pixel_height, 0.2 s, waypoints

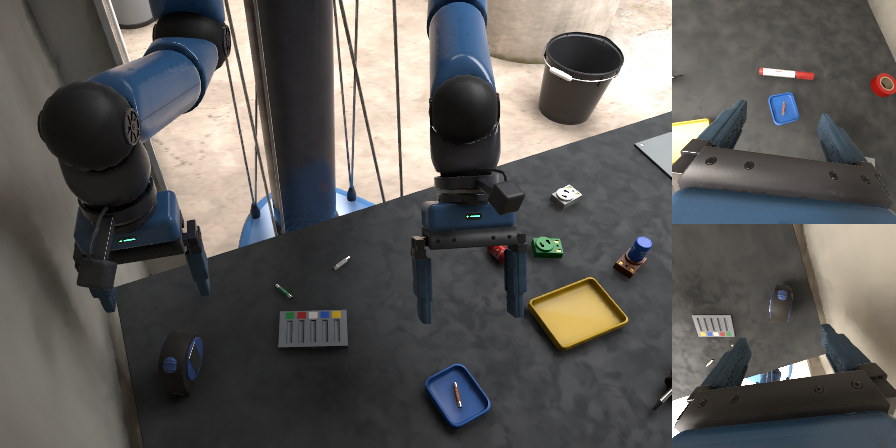R -209 538 358, 2 100 -8, -98 0 -20, 94. L 147 562 345, 5 72 -69, -100 0 -7, 94. Camera 687, -1 77 64, 100 1 0

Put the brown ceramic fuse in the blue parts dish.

done
